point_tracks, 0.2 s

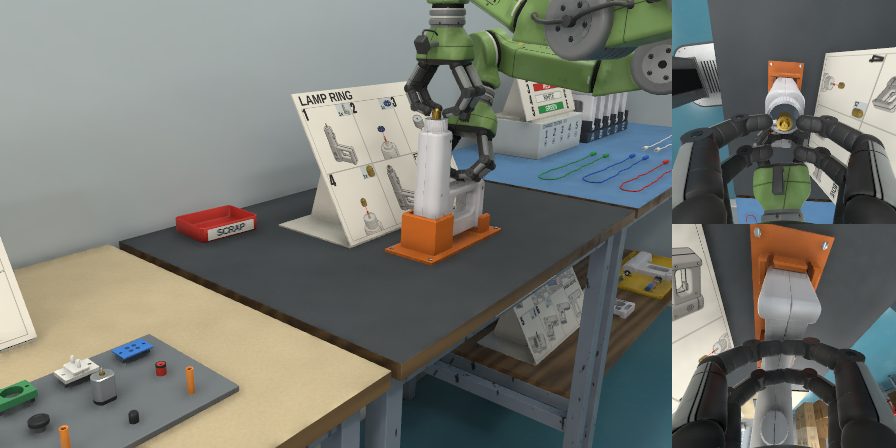R 227 -79 1166, -23 97 -5, 85 18 -50, 0, tips 18 -7 129, 18 4 129, -18 5 131, -18 -6 131. L 183 -185 1083, 0 95 31, -77 -20 60, 22, tips 19 19 130, 18 -19 131, -18 -19 130, -18 19 130. Base. Camera 399, 1 -95 -31
0: (471.4, 118.1, 1.173)
1: (452.1, 179.5, 1.171)
2: (462.3, 181.0, 1.161)
3: (0.018, -0.007, 0.129)
4: (0.018, 0.004, 0.129)
5: (-0.018, 0.005, 0.131)
6: (-0.018, -0.006, 0.131)
10: (444.9, 43.9, 1.047)
11: (430.3, 114.9, 1.096)
12: (451.7, 117.3, 1.071)
13: (0.019, 0.019, 0.130)
14: (0.018, -0.019, 0.131)
15: (-0.018, -0.019, 0.130)
16: (-0.018, 0.019, 0.130)
base: (0.000, 0.000, 0.000)

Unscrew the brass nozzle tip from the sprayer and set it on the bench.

0: (471.8, 119.8, 1.174)
1: (452.5, 181.1, 1.172)
2: (462.8, 182.6, 1.162)
3: (0.018, -0.002, 0.126)
4: (0.018, -0.005, 0.124)
5: (-0.018, -0.007, 0.124)
6: (-0.018, 0.005, 0.124)
10: (444.8, 44.1, 1.047)
11: (432.7, 115.4, 1.093)
12: (449.0, 117.2, 1.074)
13: (0.019, 0.014, 0.130)
14: (0.018, -0.014, 0.131)
15: (-0.018, -0.014, 0.130)
16: (-0.018, 0.014, 0.130)
